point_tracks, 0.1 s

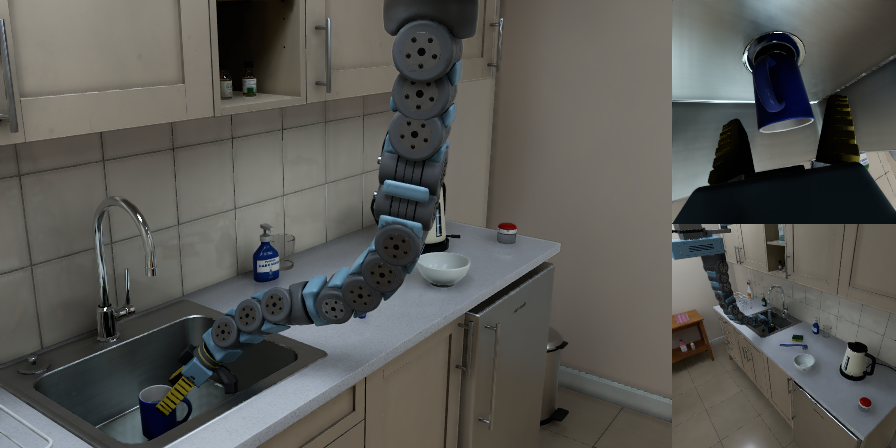R -376 385 1548, -71 68 21, -1 28 -96, 92. Base. Camera 1636, 0 -96 -28
0: (201.8, 362.1, 1.524)
1: (171.8, 383.8, 1.602)
2: (159.4, 410.0, 1.495)
base: (0.000, 0.000, 0.000)

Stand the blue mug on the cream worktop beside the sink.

0: (194.1, 369.0, 1.527)
1: (164.7, 390.2, 1.606)
2: (151.7, 416.9, 1.499)
